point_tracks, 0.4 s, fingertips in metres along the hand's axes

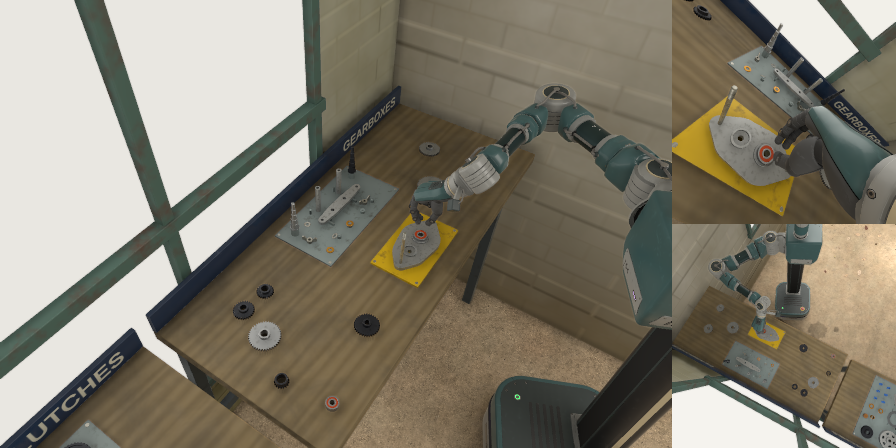R 231 -11 1381, 0 68 73, -87 -36 34, 10, tips 15 35 124, 24 59 125, 6 59 126, -10 40 66, -21 39 60. Base. Camera 1091, 0 -68 -73
0: (429.2, 185.3, 1.293)
1: (428.3, 220.9, 1.376)
2: (417.9, 216.8, 1.386)
3 thumb: (0.015, 0.035, 0.124)
4 index: (0.024, 0.059, 0.125)
5 middle: (0.006, 0.059, 0.126)
6 ring: (-0.010, 0.040, 0.066)
7 little: (-0.021, 0.039, 0.060)
base: (0.000, 0.000, 0.000)

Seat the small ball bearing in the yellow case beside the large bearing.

0: (433.0, 163.0, 1.241)
1: (431.9, 201.4, 1.324)
2: (421.0, 197.3, 1.334)
3 thumb: (0.015, 0.034, 0.124)
4 index: (0.024, 0.060, 0.125)
5 middle: (0.006, 0.059, 0.125)
